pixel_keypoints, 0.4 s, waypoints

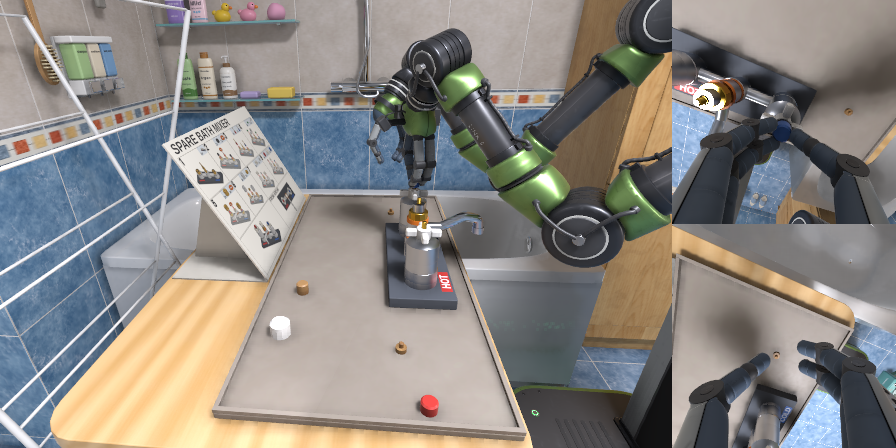R 136 -173 969, 3 90 43, 93 -18 32, 29, tips 0 -24 146, 12 23 147, -12 23 146. L 161 -96 772, 3 90 43, -20 -41 89, 11, tips 0 15 145, 12 -15 146, -12 -11 147. Base. Camera 406, -3 -90 -43

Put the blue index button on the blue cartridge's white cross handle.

R553326500t500500500i500500500m500500500 L581343502575430496579434508t500492497i500507497m500506498
